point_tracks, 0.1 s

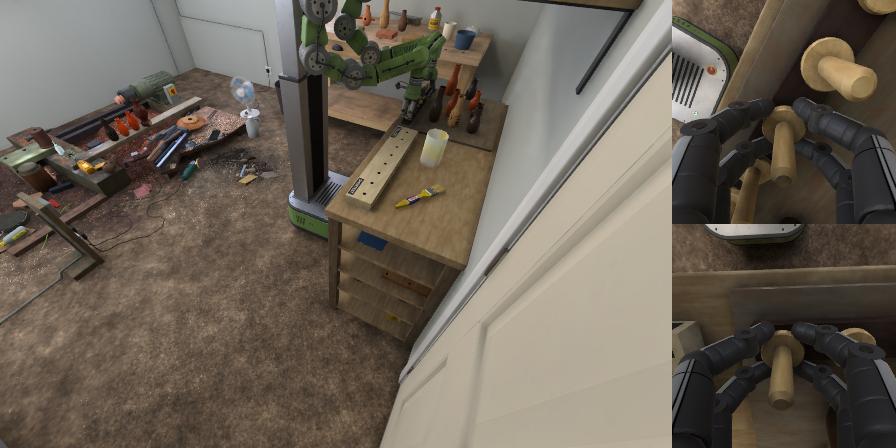R 353 -530 1366, -2 66 75, 48 -65 59, 13, tips 20 -15 145, 18 14 146, -18 14 146, -18 -16 146. L 466 -688 1507, -2 66 75, 100 -1 3, 14, tips 20 14 146, 18 -16 146, -18 -14 145, -18 15 145. Base. Camera 1514, 1 -66 -75
0: (412.9, 89.2, 1.276)
1: (406.2, 115.7, 1.357)
2: (408.4, 112.9, 1.376)
3: (0.020, -0.015, 0.145)
4: (0.018, 0.014, 0.146)
5: (-0.018, 0.014, 0.146)
6: (-0.018, -0.016, 0.146)
10: (427.4, 71.5, 1.417)
11: (424.7, 95.3, 1.508)
12: (418.4, 95.3, 1.507)
13: (0.020, 0.014, 0.146)
14: (0.018, -0.016, 0.146)
15: (-0.018, -0.014, 0.145)
16: (-0.018, 0.015, 0.145)
base: (0.000, 0.000, 0.000)

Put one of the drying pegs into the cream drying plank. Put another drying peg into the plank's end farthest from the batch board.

0: (413.9, 85.8, 1.265)
1: (407.5, 112.2, 1.348)
2: (408.8, 110.5, 1.360)
3: (0.019, -0.002, 0.140)
4: (0.018, -0.008, 0.136)
5: (-0.018, -0.007, 0.135)
6: (-0.018, 0.007, 0.135)
10: (428.3, 68.3, 1.406)
11: (424.3, 92.5, 1.496)
12: (420.5, 92.5, 1.495)
13: (0.019, 0.000, 0.139)
14: (0.018, 0.007, 0.135)
15: (-0.018, 0.006, 0.136)
16: (-0.018, -0.006, 0.136)
